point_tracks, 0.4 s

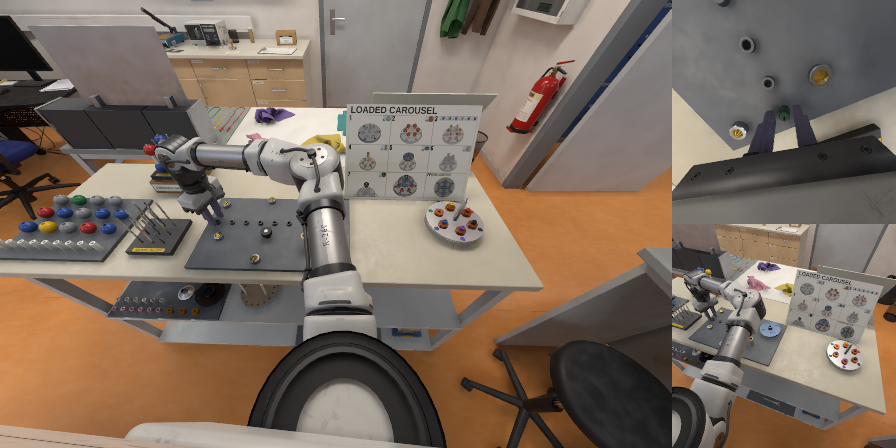R -372 -19 692, 0 66 75, -25 73 -64, 26. Base. Camera 544, 0 -66 -75
0: (196.5, 186.5, 0.602)
1: (219.0, 211.8, 0.706)
2: (210.2, 222.3, 0.677)
base: (0.000, 0.000, 0.000)

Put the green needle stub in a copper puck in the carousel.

0: (196.5, 186.5, 0.602)
1: (216.5, 214.7, 0.698)
2: (212.7, 219.2, 0.685)
